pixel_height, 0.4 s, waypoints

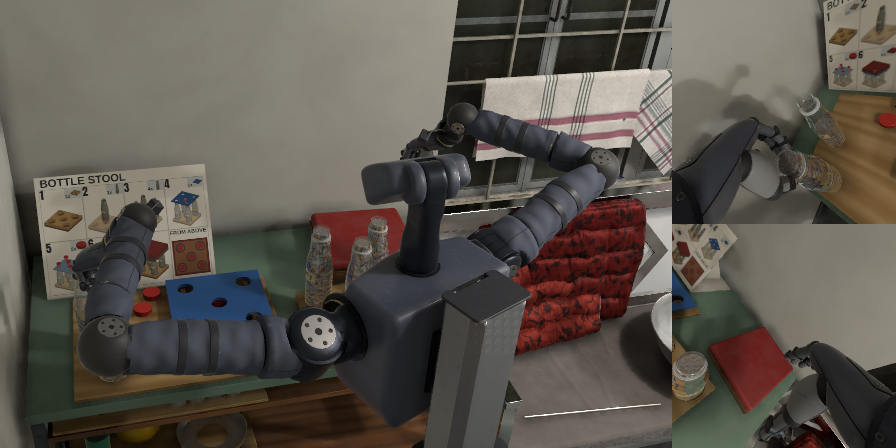R 250 940 1733, 0 100 0, -62 0 79, 96, tips 15 -12 123, 21 106 124, 4 106 125, -13 107 122, -28 104 102. L -425 1003 1313, 0 100 0, 95 0 -30, 29, tips 15 -23 124, 24 -67 125, 6 -67 125, -10 -43 56, -22 -42 51. Base. Camera 1255, 3 53 85, 100 -5 0

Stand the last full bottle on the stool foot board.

R417177315 L128270287500500500484t501478494i498511497m500510496r500500500l500501500 B500500501
